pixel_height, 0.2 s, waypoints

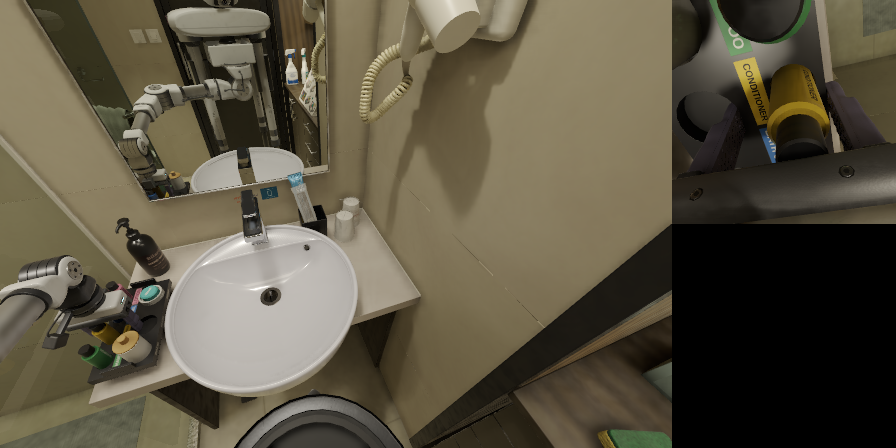R -536 607 282, -1 100 0, -95 -1 -31, 66. Base. Camera 649, 0 67 74, 100 0 0

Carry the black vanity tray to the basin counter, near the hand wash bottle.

R123331030501500499489 B500500500
